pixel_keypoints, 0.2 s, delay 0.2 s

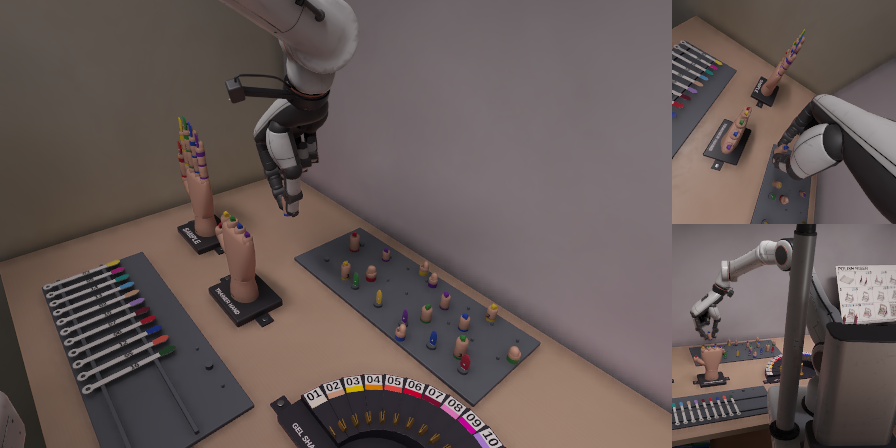R -83 -37 748, 9 91 40, -48 -31 82, 3, tips 21 49 176, 22 82 178, 9 64 90, -14 60 80, -31 60 72. Base. Camera 548, 2 -84 -54

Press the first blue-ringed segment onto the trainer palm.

R426355444439463473431459460t502514496i502487495m500500500r500500500l501499501
